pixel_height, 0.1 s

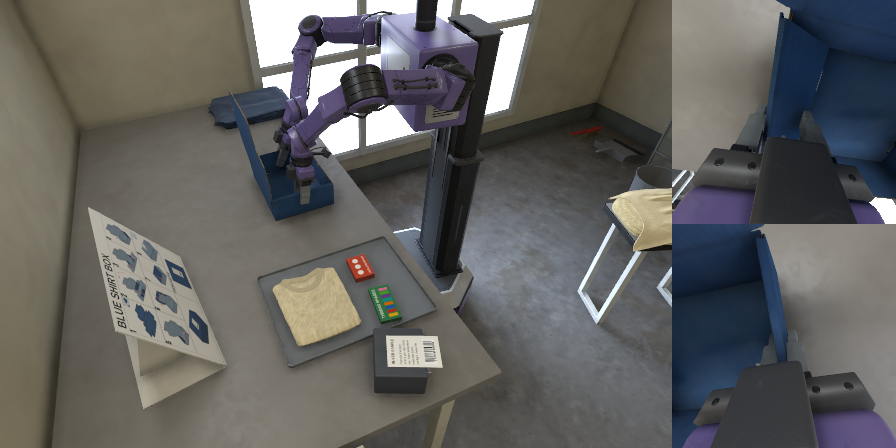R -249 855 1320, -40 90 -17, -39 0 92, 13. L -149 833 1085, -10 99 -4, -40 0 92, 50. Base. Camera 894, -3 66 75, 100 5 0

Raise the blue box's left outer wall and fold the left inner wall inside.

R278162034500500499487 L303202039486500532499 B500500500
